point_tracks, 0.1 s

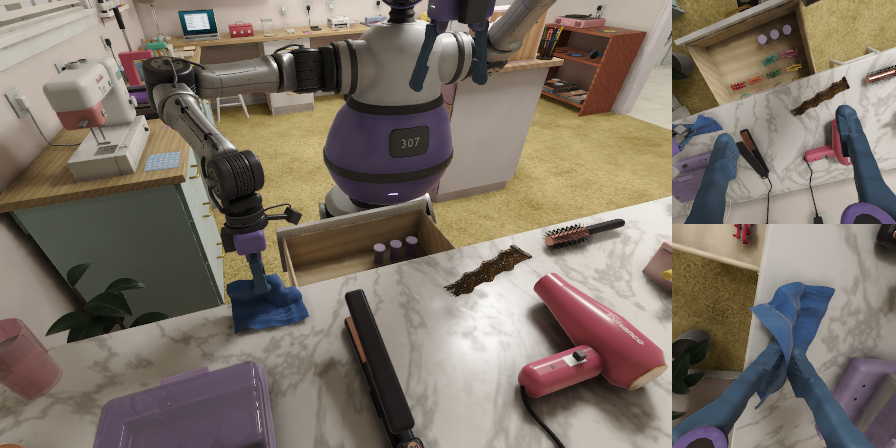R -137 111 618, 10 90 43, 26 40 -88, 1. L 187 -240 558, 3 79 61, 97 -16 16, 100. Camera 694, -3 -79 -61
0: (246.7, 224.9, 0.566)
1: (260.1, 280.0, 0.627)
2: (260.9, 286.5, 0.608)
10: (462.1, -9.0, 0.484)
11: (480.3, 75.2, 0.567)
12: (413.9, 82.0, 0.548)

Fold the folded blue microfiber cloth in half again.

0: (247.8, 230.8, 0.552)
1: (260.7, 283.3, 0.621)
2: (261.7, 290.1, 0.604)
10: (462.1, -9.0, 0.484)
11: (480.2, 75.2, 0.567)
12: (413.9, 82.0, 0.548)
